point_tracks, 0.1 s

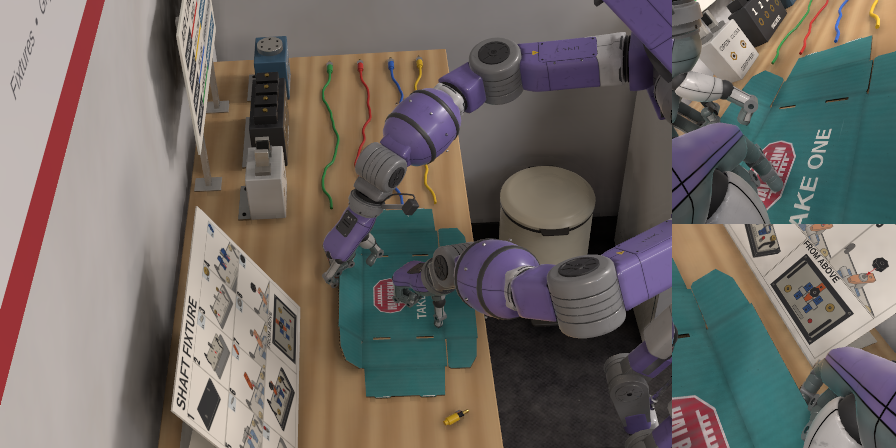R 38 92 2047, 18 66 73, -81 52 -26, 33, tips 15 15 108, 15 82 110, 6 44 74, -10 40 66. L 150 150 1994, 6 73 68, 67 48 -57, 48, tips 14 -3 123, 15 -89 124, 6 -43 75, -10 -41 66. Base. Camera 1498, -6 -73 -68
0: (343.9, 230.8, 1.959)
1: (367.3, 265.8, 2.054)
2: (343.9, 281.3, 2.040)
3: (0.015, 0.015, 0.108)
4: (0.015, 0.082, 0.110)
5: (0.006, 0.044, 0.074)
6: (-0.010, 0.040, 0.066)
10: (419.2, 259.4, 1.913)
11: (433.2, 317.1, 1.975)
12: (406.0, 297.2, 2.014)
13: (0.014, -0.003, 0.123)
14: (0.015, -0.089, 0.124)
15: (0.006, -0.043, 0.075)
16: (-0.010, -0.041, 0.066)
base: (0.000, 0.000, 0.000)

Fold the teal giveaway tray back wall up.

0: (350.0, 226.7, 1.952)
1: (372.6, 261.4, 2.048)
2: (350.7, 277.5, 2.033)
4: (0.016, 0.079, 0.109)
5: (0.006, 0.043, 0.074)
10: (418.7, 269.0, 1.924)
11: (429.8, 323.8, 1.991)
12: (408.6, 308.5, 2.021)
13: (0.015, -0.016, 0.124)
14: (0.014, -0.092, 0.123)
16: (-0.010, -0.040, 0.066)
